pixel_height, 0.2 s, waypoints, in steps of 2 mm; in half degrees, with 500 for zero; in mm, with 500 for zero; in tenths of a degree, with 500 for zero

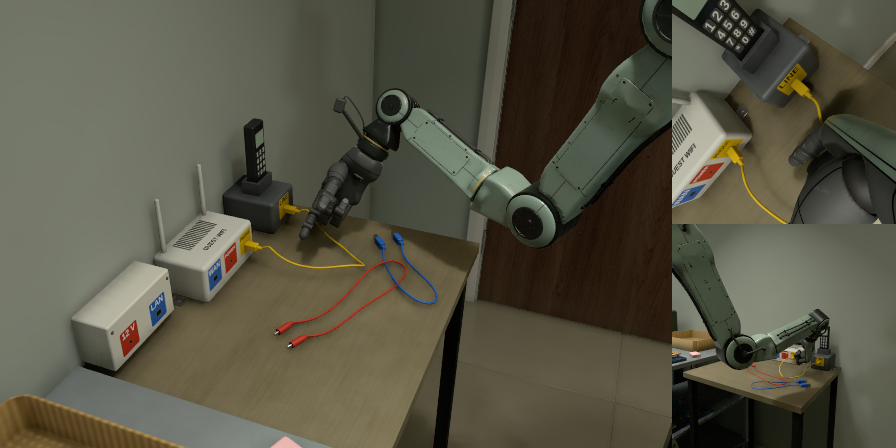R -43 731 1178, -49 38 -79, -27 80 54, 82, tips 19 -13 148, 19 125 148, 8 52 90, -13 48 80. Base. Camera 1608, 0 53 85, 100 0 0

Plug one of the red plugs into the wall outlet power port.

R311220438504495502486t500511501i500489501m500500500r500500500 B500500500
